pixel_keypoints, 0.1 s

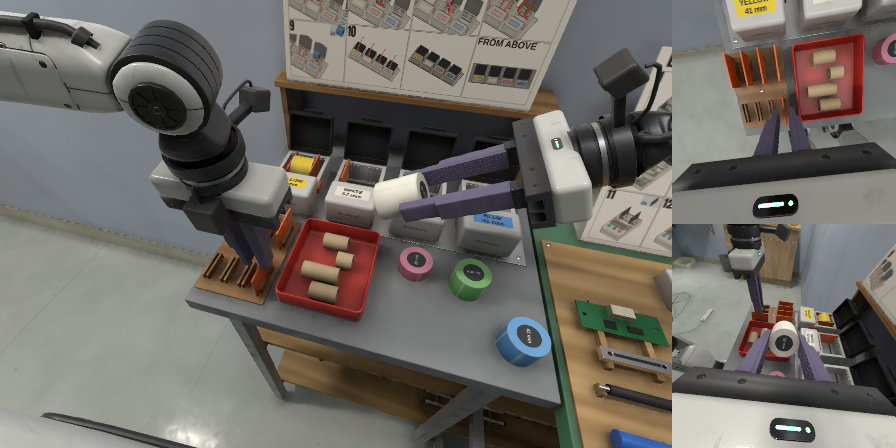R 100 -37 394, -83 16 53, 27 -72 64, 50. L -112 45 436, 3 58 81, 96 20 -18, 16. Base. Head 12 49. Camera 425, 0 -66 -75

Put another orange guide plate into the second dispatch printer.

R685420500575479508579432492 L397479530433559523410551523 B500500500
